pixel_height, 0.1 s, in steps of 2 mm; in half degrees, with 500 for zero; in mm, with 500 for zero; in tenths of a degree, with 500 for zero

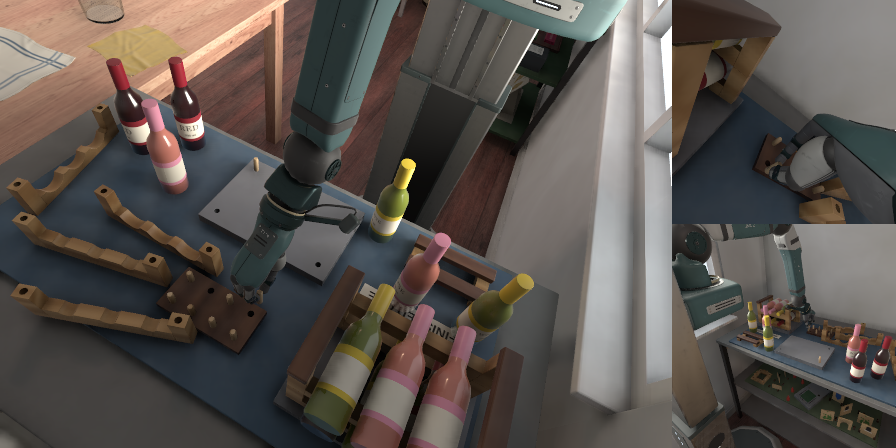R -48 555 257, -2 100 -3, -62 -4 -79, 0, tips 15 36 124, 16 56 125, 7 44 64. Base. Camera 1427, 11 81 58, 99 -13 0

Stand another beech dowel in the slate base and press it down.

R280266443500500500500t501510497i502490496m500501498 B500500500
